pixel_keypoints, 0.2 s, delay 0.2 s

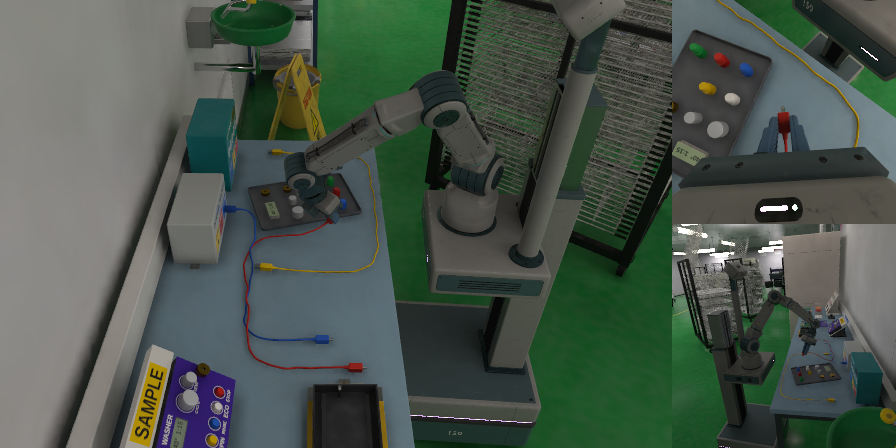R -12 -20 1568, 32 46 83, 71 46 -53, 16. Base. Camera 1052, 3 -77 -63

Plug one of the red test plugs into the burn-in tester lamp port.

R468454487467482490474482502 B500500500
